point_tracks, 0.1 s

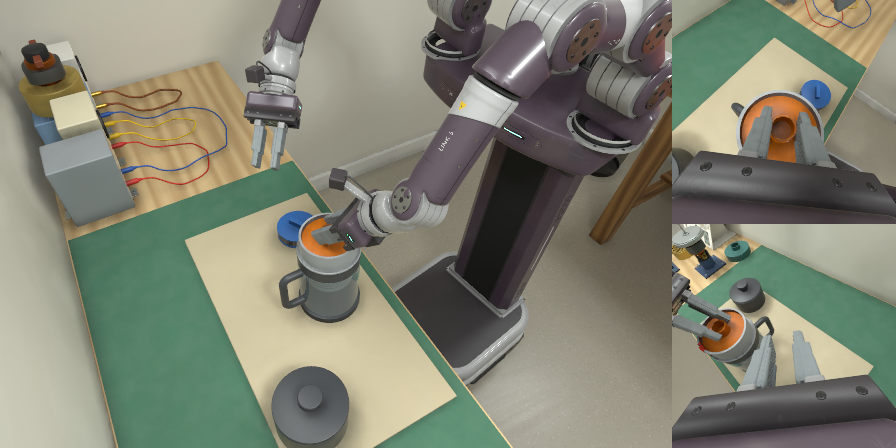R -129 -114 874, -14 99 -6, -98 -13 12, 24. L -16 9 846, -60 17 78, 54 -64 55, 31. Camera 1678, 0 -66 -75
0: (274.5, 97.4, 0.881)
1: (276.7, 162.2, 0.871)
2: (253.4, 159.5, 0.876)
10: (370.1, 215.7, 0.752)
11: (333.5, 219.2, 0.860)
12: (317.8, 237.6, 0.832)

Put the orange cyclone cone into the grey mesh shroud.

0: (274.4, 97.4, 0.881)
1: (276.6, 162.3, 0.871)
2: (253.3, 159.6, 0.876)
10: (369.9, 218.1, 0.755)
11: (331.9, 222.9, 0.861)
12: (319.3, 237.8, 0.838)
